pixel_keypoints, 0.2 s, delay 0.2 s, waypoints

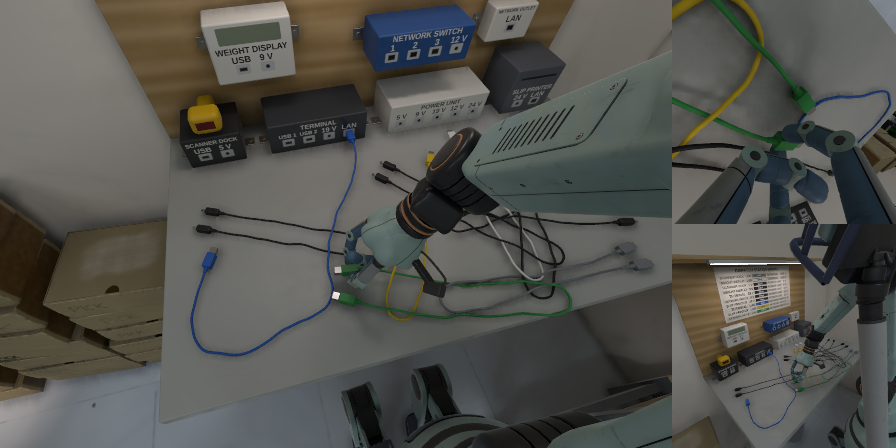R 31 76 538, -48 53 70, -87 -20 -45, 20, tips 0 28 101, 10 1 143, -16 2 146. Base. Head -15 56. Camera 1371, 0 -56 -83

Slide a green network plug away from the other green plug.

R564501472525562470511558480t500500501i478501488m523494488 B500500500 E501499
